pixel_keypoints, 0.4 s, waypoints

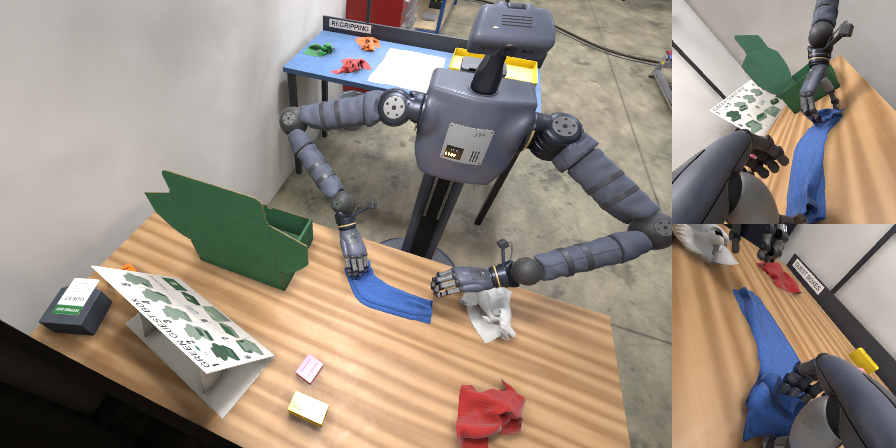R 74 139 1118, 3 76 65, 34 60 -72, 47, tips 15 16 124, 21 77 125, 4 77 126, -13 78 122, -28 80 109. L 322 189 989, -44 56 70, 89 32 31, 56, tips 15 -12 124, 21 -83 125, 4 -83 125, -13 -83 122, -28 -84 109. Base. Camera 962, 2 -65 -76

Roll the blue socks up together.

R521523502518554497524570506t500507500i500494500m500492500r500492500l500492500 L636565500618599501595588498i500499500m500500500l500500500 B500500500
